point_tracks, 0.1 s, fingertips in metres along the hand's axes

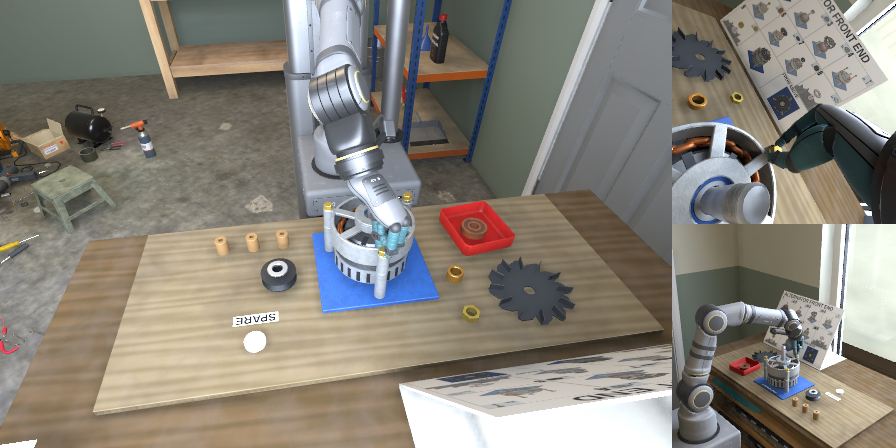R 70 34 558, 1 74 67, 50 58 -64, 1, tips 12 29 104, 13 49 105, 5 37 58. Base. Camera 527, -1 -74 -67
0: (390.9, 178.1, 0.477)
1: (379.5, 241.9, 0.565)
2: (388.1, 251.0, 0.551)
3 thumb: (0.012, 0.029, 0.104)
4 index: (0.013, 0.049, 0.105)
5 middle: (0.005, 0.037, 0.058)
base: (0.000, 0.000, 0.000)

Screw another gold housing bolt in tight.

0: (390.2, 177.5, 0.475)
1: (382.7, 241.2, 0.563)
2: (384.3, 251.2, 0.549)
3 thumb: (0.014, 0.046, 0.098)
4 index: (0.016, 0.033, 0.099)
5 middle: (0.005, 0.037, 0.055)
